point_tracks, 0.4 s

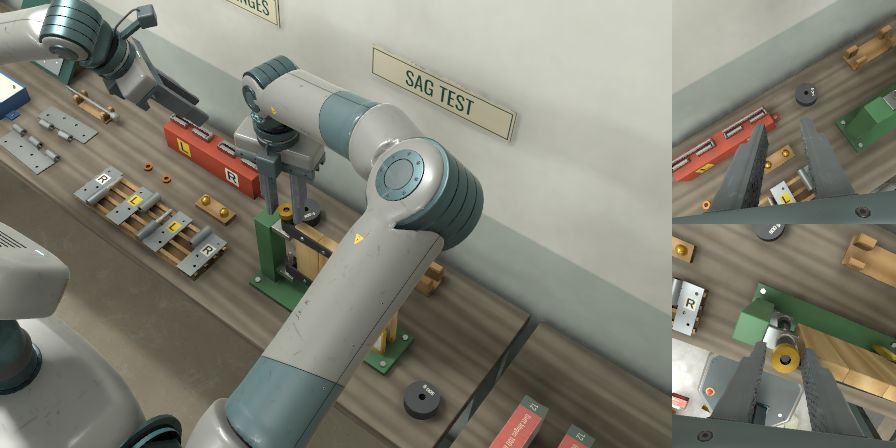R -82 -23 1272, 1 63 77, 91 31 -27, 37. L -234 -189 1292, 52 32 80, 45 69 -57, 34. Base. Camera 1196, -1 -63 -78
0: (279.6, 157.0, 1.179)
1: (269.1, 203.2, 1.279)
2: (300.3, 214.0, 1.264)
10: (141.3, 74.4, 1.197)
11: (198.9, 118.5, 1.277)
12: (187.4, 98.5, 1.308)
base: (0.000, 0.000, 0.000)

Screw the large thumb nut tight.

0: (279.8, 157.5, 1.179)
1: (269.9, 216.5, 1.262)
2: (299.5, 201.2, 1.282)
10: (141.4, 74.6, 1.197)
11: (199.0, 118.6, 1.277)
12: (187.5, 98.6, 1.308)
